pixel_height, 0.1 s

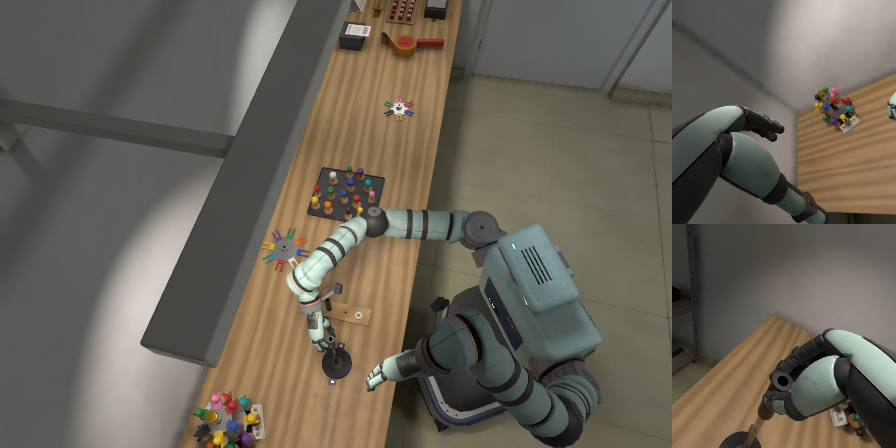R -82 1207 322, 41 90 -12, -23 -3 -97, 11, tips 13 27 104, 18 49 105, 3 52 105. L 62 857 165, 0 100 0, 95 0 30, 81, tips 13 10 103, 18 -89 104, 3 -90 105. Base. Camera 1498, -5 87 49, 100 6 0

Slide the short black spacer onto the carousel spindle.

R331340286500500500489t502511497i499492497m500496499 L395373641500500500500 B500500500
